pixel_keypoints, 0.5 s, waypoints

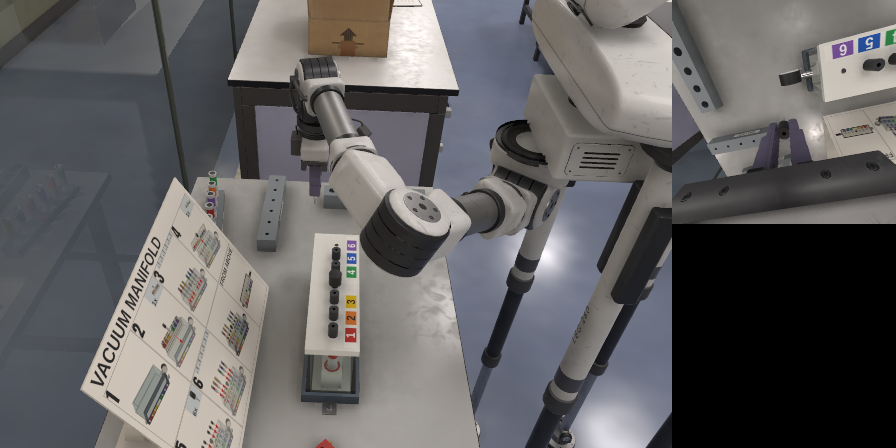R -40 -73 1081, -4 76 64, -3 64 -77, 14. Base. Camera 827, 3 -77 -64

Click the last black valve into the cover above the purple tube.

R502410424500488425500497434 B500500500
